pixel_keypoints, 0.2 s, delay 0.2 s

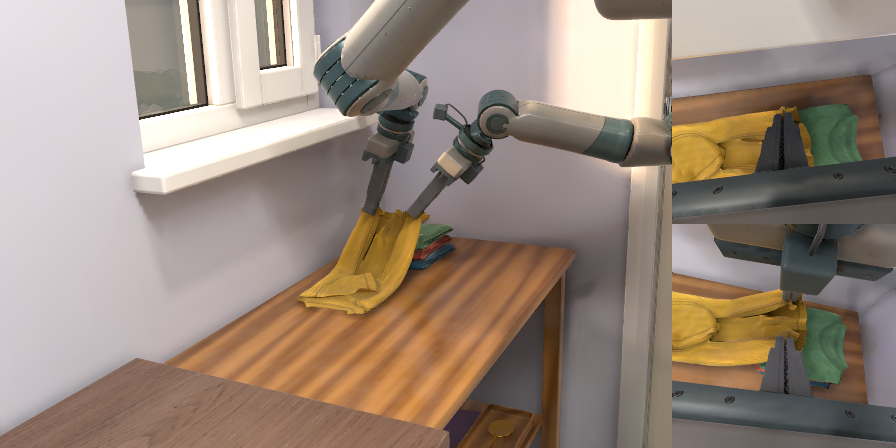R 159 -28 1503, -50 65 57, 48 -34 81, 2. L 72 -35 1552, -22 84 49, 48 -34 81, 3. Base. Camera 1285, -5 -96 -27

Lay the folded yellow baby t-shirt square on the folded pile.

R622411526586474526589469523 L558392524546466522542470525 B500500500
